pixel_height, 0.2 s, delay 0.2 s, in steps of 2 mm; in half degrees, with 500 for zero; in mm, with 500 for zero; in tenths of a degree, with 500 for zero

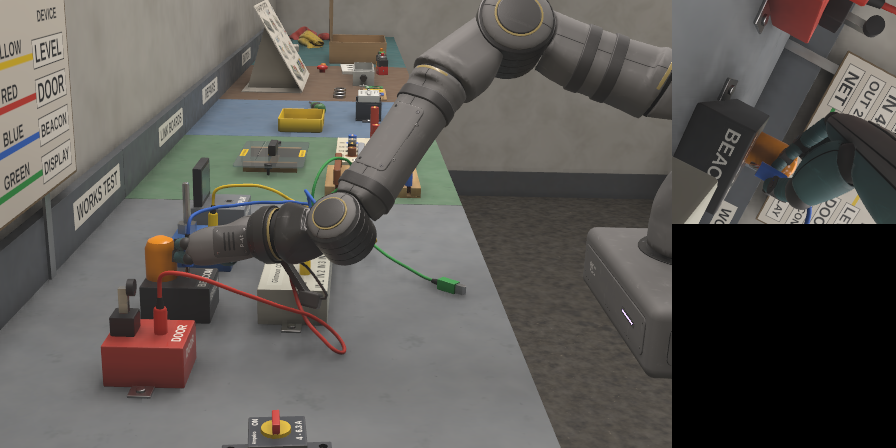R -172 352 1017, -48 34 81, -87 -11 -47, 1, tips 12 30 104, 14 49 105, 6 38 53. Base. Camera 1290, 0 29 96, 100 -1 0

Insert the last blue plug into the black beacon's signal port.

R189255467500500500499t504524489i503479490m500500500 B500500500
